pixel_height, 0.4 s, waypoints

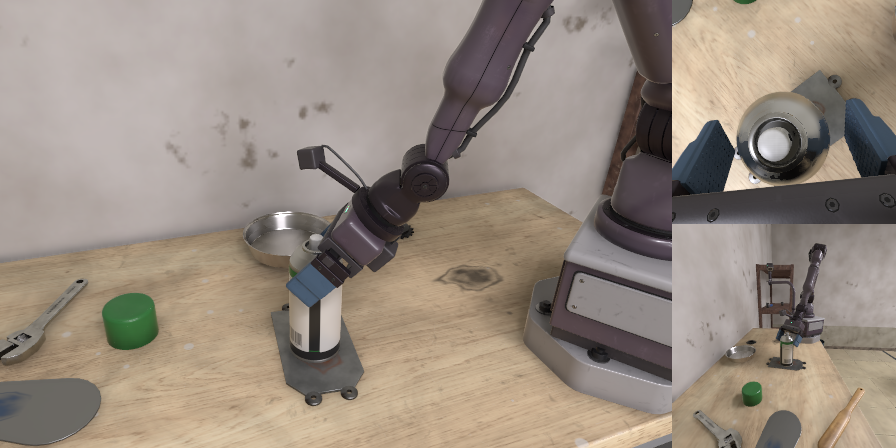R -13 349 556, -62 77 16, 25 0 97, 94. Camera 478, 1 46 89, 100 -3 0

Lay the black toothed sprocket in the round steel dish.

R350221183500500500500
